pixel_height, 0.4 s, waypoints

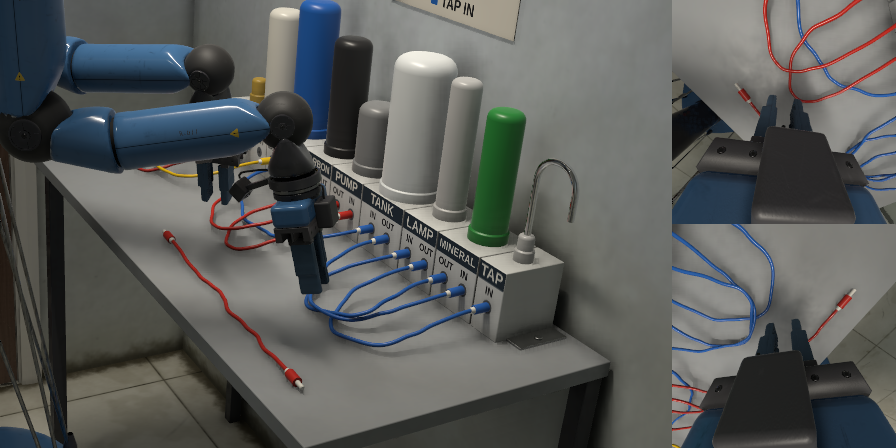R 22 591 1228, 25 97 -7, -28 0 -96, 22. L -141 590 1520, 6 97 25, 97 0 -24, 22. Base. Camera 684, 3 38 92, 100 -9 0

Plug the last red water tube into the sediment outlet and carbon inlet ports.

R304303086500556500500 L192195086500447500499 B500500500
